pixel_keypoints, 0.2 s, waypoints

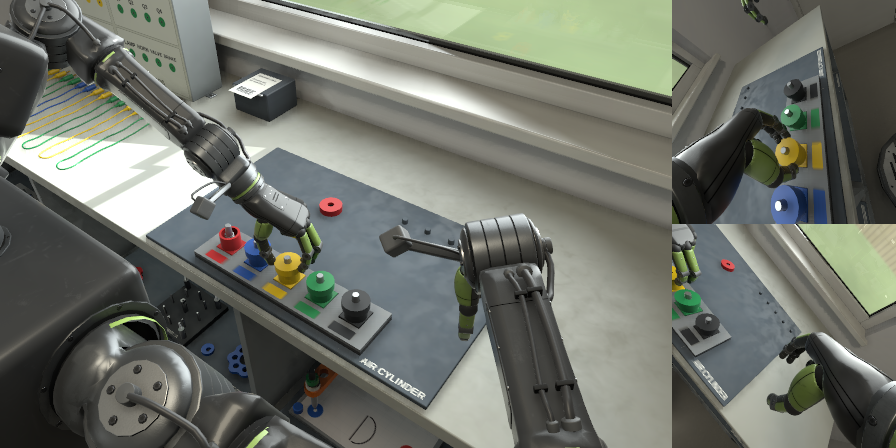R 171 109 715, 2 77 64, 30 -62 73, 58, tips 15 10 124, 24 83 125, 6 83 125, -10 40 66, -21 40 59. L -81 61 926, 2 76 65, -98 -10 15, 38, tips 15 -19 124, 24 -73 125, 6 -73 125, -10 -42 56, -22 -41 51. Base. Camera 709, -2 -76 -65

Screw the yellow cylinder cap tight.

R645520500627656503634594498t500500500i500500500m500500500r500500500l500500500 L445469504439549505463558502t501483496i499510498m500508498r500500500l501501500 B500500500
